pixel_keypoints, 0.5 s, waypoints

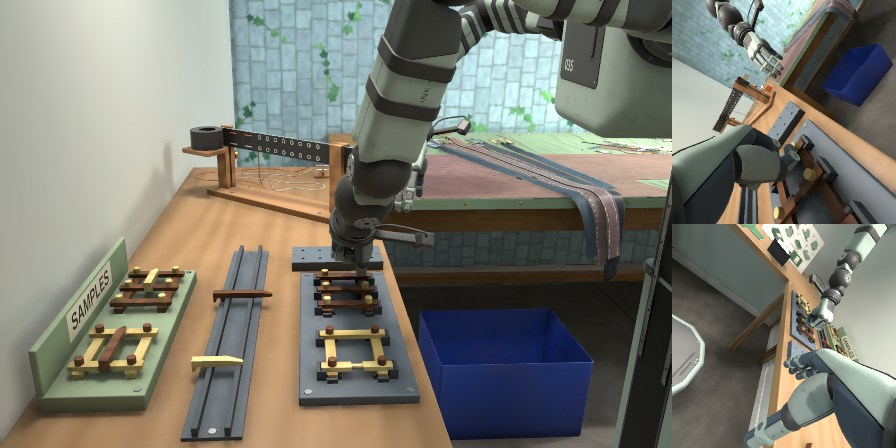R 142 -45 1114, 1 94 34, -38 31 -87, 81, tips 13 -10 103, 18 89 104, 3 90 105, -11 90 102. L 21 77 878, -11 87 47, 4 48 -88, 0, tips 28 -51 90, 18 -36 54, 4 -34 54, -8 -32 49. Base. Camera 399, 1 -94 -34

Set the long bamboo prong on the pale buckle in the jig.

R578367499582451499567474499 L525437487515555487514544487t500497495i500500500m500500500r500500500 B500500500
